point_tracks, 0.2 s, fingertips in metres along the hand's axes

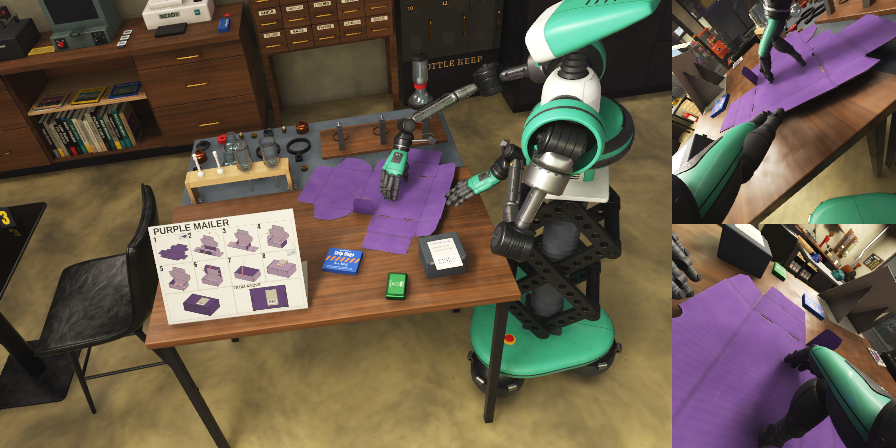R 226 -127 1957, 9 74 66, -47 62 -63, 96, tips 15 -13 122, 21 106 124, 4 105 125, -13 106 122, -28 103 103. L 475 -77 1852, 11 72 69, 99 -4 -12, 25, tips 55 -104 75, 27 -143 97, 3 -144 111, -18 -145 97, -40 -123 85. Base. Camera 2069, -12 -73 -67
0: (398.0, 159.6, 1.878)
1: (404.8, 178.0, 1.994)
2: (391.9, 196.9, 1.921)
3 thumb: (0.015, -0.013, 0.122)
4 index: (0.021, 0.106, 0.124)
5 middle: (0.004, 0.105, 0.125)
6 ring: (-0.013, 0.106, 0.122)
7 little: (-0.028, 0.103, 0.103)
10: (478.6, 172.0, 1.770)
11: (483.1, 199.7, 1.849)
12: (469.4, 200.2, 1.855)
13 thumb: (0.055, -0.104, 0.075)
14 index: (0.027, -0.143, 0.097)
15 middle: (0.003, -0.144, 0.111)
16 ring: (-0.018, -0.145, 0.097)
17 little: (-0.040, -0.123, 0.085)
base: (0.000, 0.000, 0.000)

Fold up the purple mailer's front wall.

0: (398.9, 164.1, 1.892)
1: (406.2, 181.9, 2.006)
2: (394.5, 200.2, 1.940)
3 thumb: (0.019, -0.008, 0.123)
5 middle: (0.006, 0.090, 0.128)
6 ring: (-0.012, 0.107, 0.122)
7 little: (-0.028, 0.104, 0.102)
10: (473.4, 168.6, 1.767)
11: (479.6, 196.3, 1.846)
12: (463.2, 196.9, 1.853)
14 index: (0.027, -0.144, 0.097)
15 middle: (0.009, -0.162, 0.090)
16 ring: (-0.018, -0.144, 0.098)
